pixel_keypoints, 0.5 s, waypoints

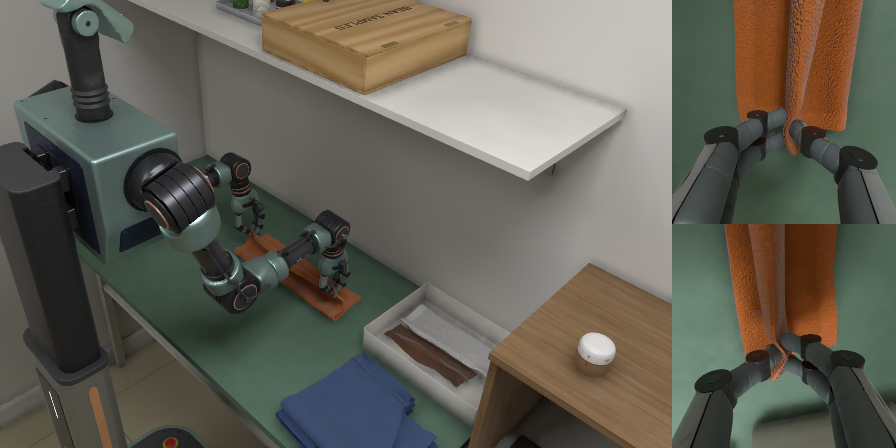R -6 174 1766, 2 70 71, 70 -51 49, 0, tips 0 -9 146, 12 5 147, -12 6 147. L -256 18 1986, 14 77 62, -70 52 -49, 0, tips 0 12 146, 12 -5 147, -12 -5 146. Base. Camera 1243, 4 -81 -58

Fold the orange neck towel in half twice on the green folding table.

R492548490490595490495589490t500520489i500484492m500486494 L407459497413507497416504495t500479490i500516492m500513494 B500500500
